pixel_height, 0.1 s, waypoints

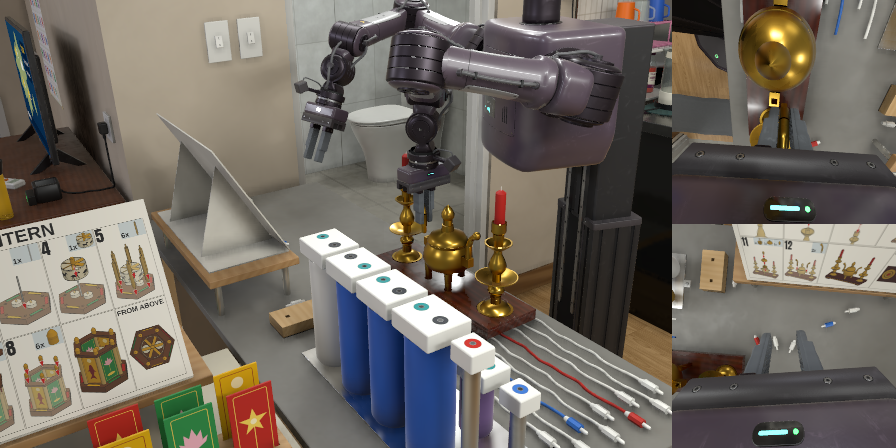R -78 459 1495, -33 91 -27, -64 0 77, 30. L 164 564 1332, 0 100 0, -86 0 -51, 12. Base. Camera 733, -2 39 92, 100 5 0

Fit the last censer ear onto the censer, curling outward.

R313154273 L423216169500500500488 B500500500
